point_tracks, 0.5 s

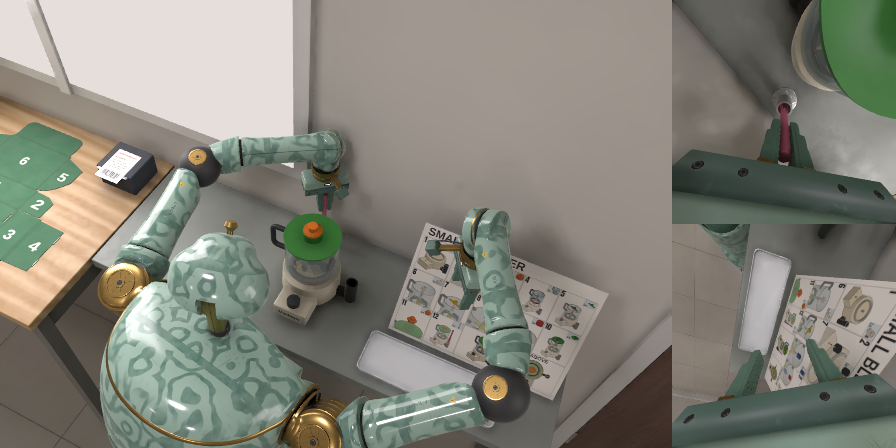R 263 139 1231, -5 62 79, -9 -79 61, 60. L -30 -49 1521, -4 62 78, -97 18 -19, 12. Base. Camera 1318, 5 -62 -78
0: (474.2, 256.6, 1.137)
1: (464.6, 306.0, 1.207)
2: (456.4, 273.3, 1.256)
10: (324.5, 172.3, 1.427)
11: (317.4, 205.3, 1.518)
12: (329.3, 203.2, 1.524)
base: (0.000, 0.000, 0.000)

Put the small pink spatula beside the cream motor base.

0: (474.2, 256.5, 1.137)
1: (464.5, 305.9, 1.206)
2: (456.3, 273.3, 1.255)
10: (325.2, 158.3, 1.388)
11: (320.3, 192.6, 1.480)
12: (327.9, 191.2, 1.484)
